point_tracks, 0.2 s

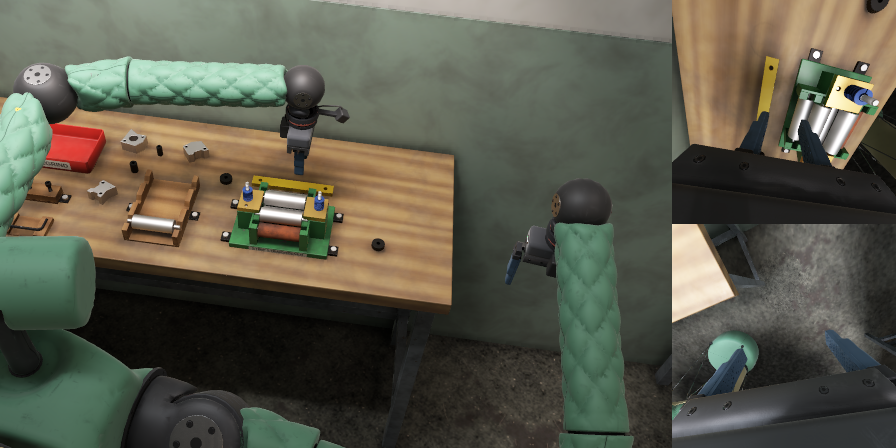R 370 108 1247, -6 65 76, 97 23 -12, 110. L -78 -140 1563, -6 65 76, -12 75 -65, 42. Base. Camera 1228, 6 -65 -76
0: (563.1, 241.0, 1.157)
1: (506.2, 274.9, 1.255)
2: (579.2, 292.3, 1.240)
10: (301.1, 119.7, 1.472)
11: (297.8, 170.2, 1.542)
12: (302.0, 151.1, 1.583)
base: (0.000, 0.000, 0.000)

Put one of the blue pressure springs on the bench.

0: (563.0, 240.5, 1.157)
1: (506.2, 274.6, 1.255)
2: (579.2, 291.8, 1.239)
10: (308.1, 115.2, 1.422)
11: (304.3, 167.7, 1.493)
12: (308.5, 148.1, 1.533)
